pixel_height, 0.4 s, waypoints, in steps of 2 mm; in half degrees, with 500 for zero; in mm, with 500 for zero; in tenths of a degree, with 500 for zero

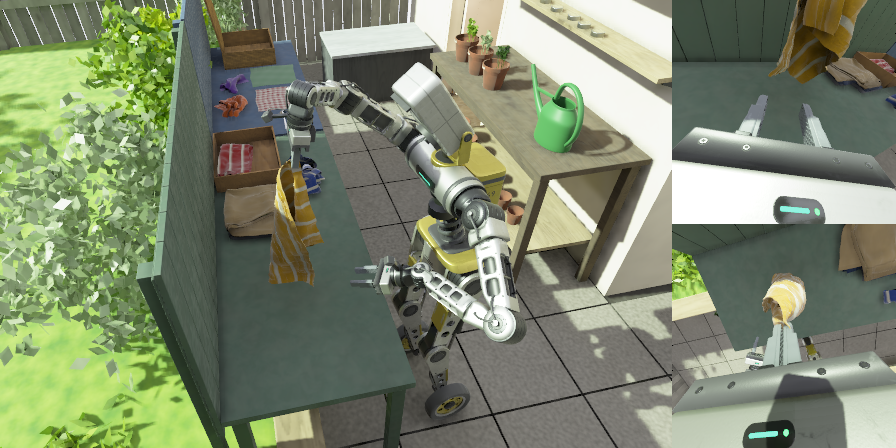R -137 762 1120, -18 98 -1, -20 -3 98, 2. L 34 1118 1009, -91 31 27, 28 0 96, 45. Base. Camera 2112, -2 66 75, 100 3 0

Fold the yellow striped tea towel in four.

R294162675500500500498 L356276497 B500500500
